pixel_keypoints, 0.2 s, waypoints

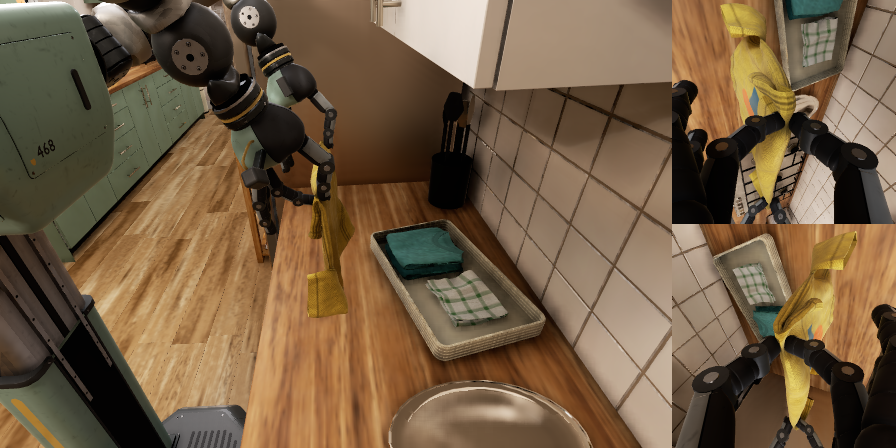R -31 -42 514, 48 59 65, -87 39 30, 1, tips 0 -11 145, 23 78 145, 0 7 147, -23 89 140. L -28 -152 682, 48 83 30, 88 -43 -22, 0, tips 0 13 145, 23 -77 145, 0 -5 146, -23 -77 145. Base. Camera 1524, -4 -83 -55

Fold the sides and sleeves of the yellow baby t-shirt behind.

R399326464461426470451434468t500513494i500500500m500480489r500500500 L435265476472355478466361477t500485494i500500500m500520489r500500500 B500500500
